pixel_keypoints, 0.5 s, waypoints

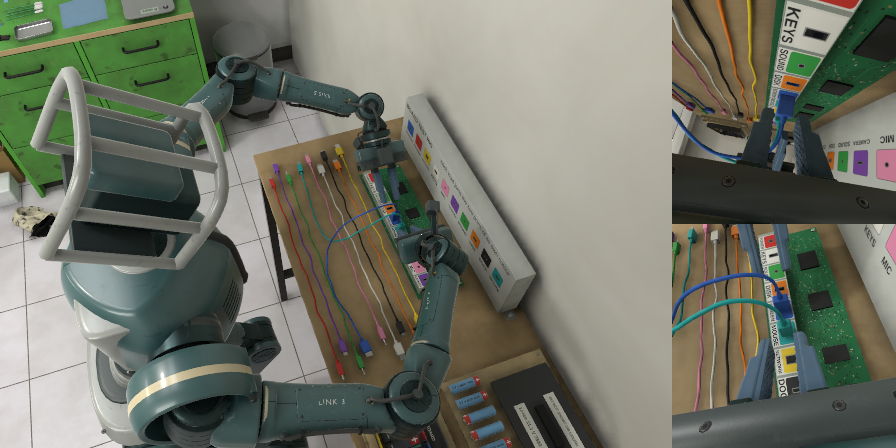R 159 20 1250, -23 -22 95, 95 -28 17, 21. L 125 -64 1307, 24 96 15, 95 -27 18, 22. Base. Camera 1112, 0 -57 -82

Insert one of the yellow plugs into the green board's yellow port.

R591517442570549446588540446 L530351461541413510524419510 B500500500
